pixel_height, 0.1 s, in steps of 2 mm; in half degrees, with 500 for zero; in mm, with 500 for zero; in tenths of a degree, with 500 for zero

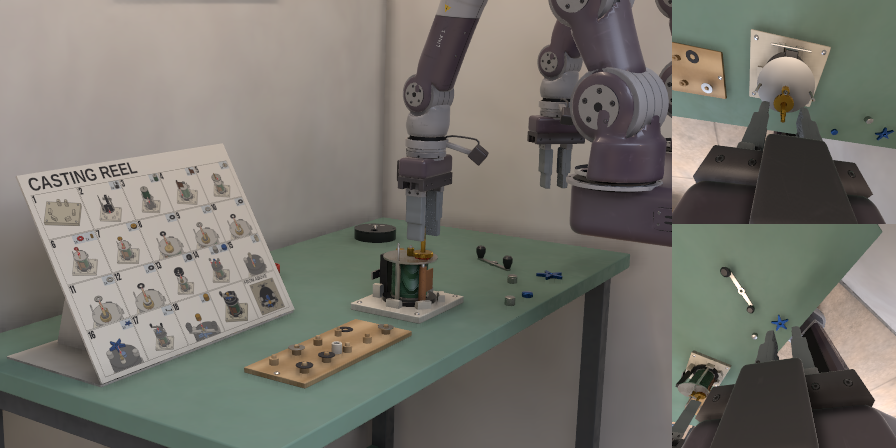R 414 327 1927, 0 100 -1, 98 0 19, 23. L 148 365 1659, 0 100 0, 57 0 82, 41. Base. Camera 1348, 0 21 98, 100 -1 0

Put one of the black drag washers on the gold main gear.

R553180511500500500500 L419215506500500500498 B500500500
